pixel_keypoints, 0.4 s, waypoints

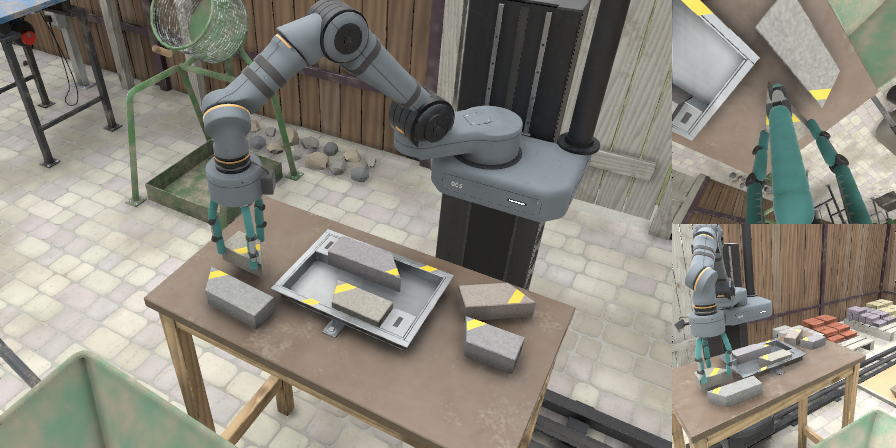R -181 49 1212, 1 79 62, -56 52 -65, 80. Camera 853, -2 -78 -62

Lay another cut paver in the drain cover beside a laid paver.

R428439472456506459411524489
